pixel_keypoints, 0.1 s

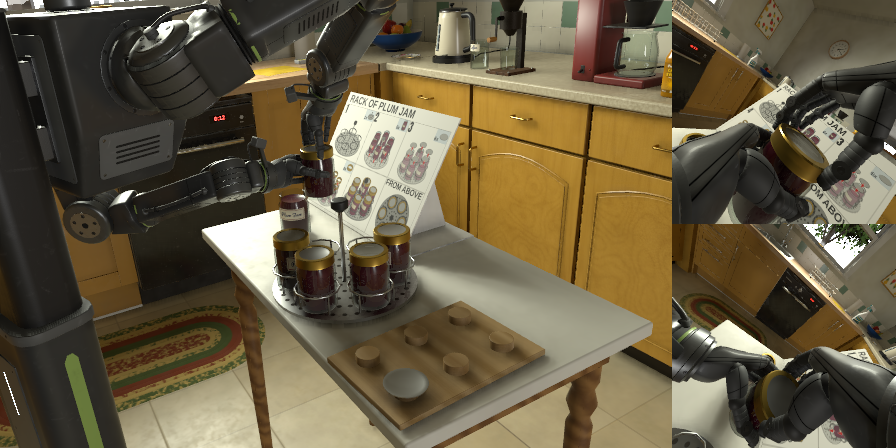R -42 -149 1170, 6 93 37, -35 -33 88, 59, tips 13 6 105, 18 77 106, 4 78 105, -10 74 102, -23 74 92. L -25 -114 1190, 99 10 8, 4 38 -92, 55, tips 12 -4 105, 18 -72 105, 3 -73 106, -11 -75 103, -23 -76 91. Base. Camera 532, -7 -92 -39

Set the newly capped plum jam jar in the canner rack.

R473298501481394506474383496t500538491i499479499m500486499r500495500l500500500 L428409493488422506486409495t501461494i500523497m501514498r501508500l501505501 B500500500
